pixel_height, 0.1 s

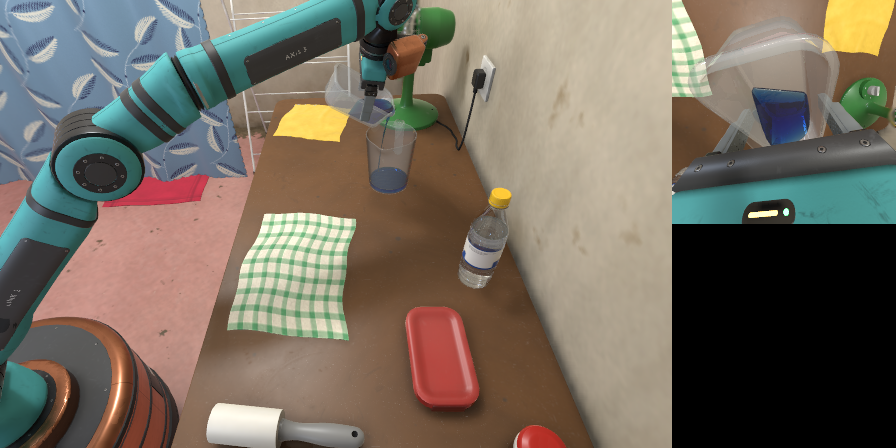R 45 379 790, -16 95 25, 1 -26 97, 90. Camera 601, -4 70 72, 100 5 0

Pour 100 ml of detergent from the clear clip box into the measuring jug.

R363101219495500487490
